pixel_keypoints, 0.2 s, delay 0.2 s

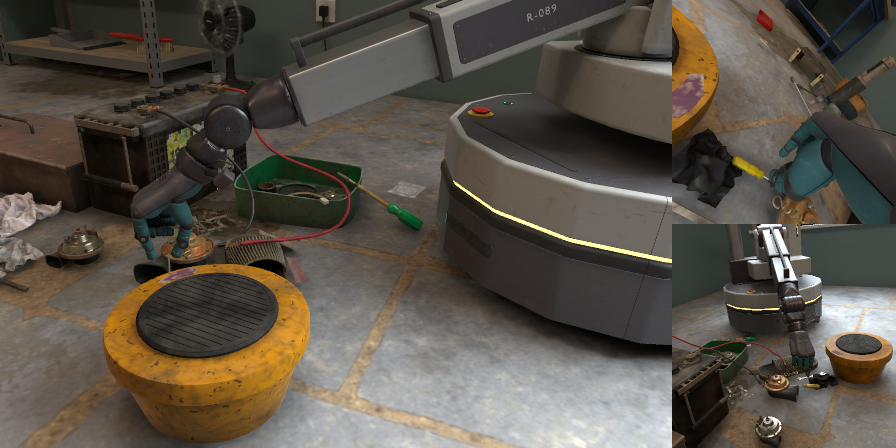R -270 42 855, -4 87 49, -96 9 -25, 7, tips 15 30 122, 15 66 123, 7 36 87, -8 31 78, -18 32 71. Camera 517, 3 -89 -45

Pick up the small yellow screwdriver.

R321450509338550508321554508t500500500i500501500r500500499l500500500
